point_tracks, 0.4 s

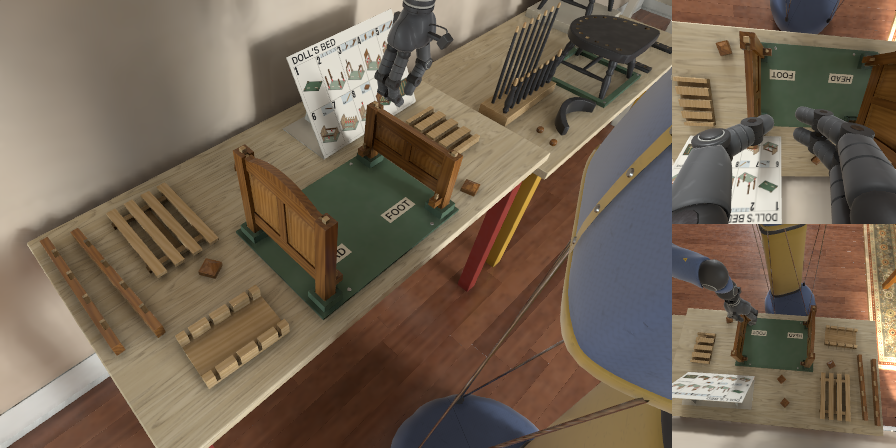R 144 -290 1011, -6 66 75, -73 48 -49, 27, tips 0 -25 177, 15 24 178, -15 24 178. Base. Camera 1694, 2 -64 -77
0: (411.2, 36.4, 0.921)
1: (408.1, 86.0, 1.022)
2: (393.9, 93.2, 0.999)
3: (0.000, -0.025, 0.177)
4: (0.015, 0.024, 0.178)
5: (-0.015, 0.024, 0.178)
base: (0.000, 0.000, 0.000)

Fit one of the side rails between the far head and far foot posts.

0: (411.4, 36.4, 0.922)
1: (408.3, 86.0, 1.022)
2: (394.2, 93.2, 1.000)
4: (0.015, 0.023, 0.178)
base: (0.032, 0.107, -0.001)
